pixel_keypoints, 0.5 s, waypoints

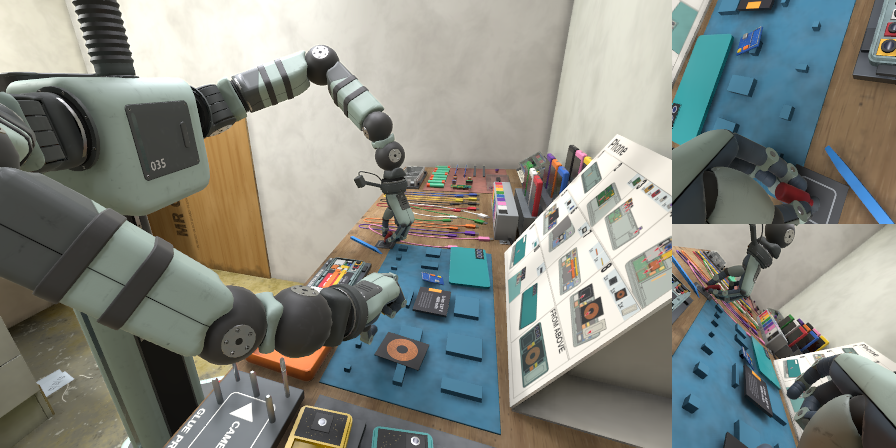R 74 139 504, 39 64 66, 55 -74 39, 28, tips 13 11 91, 13 68 92, 6 37 62, -8 34 55. L 133 32 843, -27 74 62, -64 -62 46, 4, tips 12 -29 104, 20 -47 105, 6 -46 104, -9 -36 47. Base. Camera 381, -6 -92 -38

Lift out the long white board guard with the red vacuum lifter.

R520569501539657499556613502t500500500i500500500m500500500r500500500 L564447508547506497552511500t501488497i498508497m500504498r500500501 B500500500
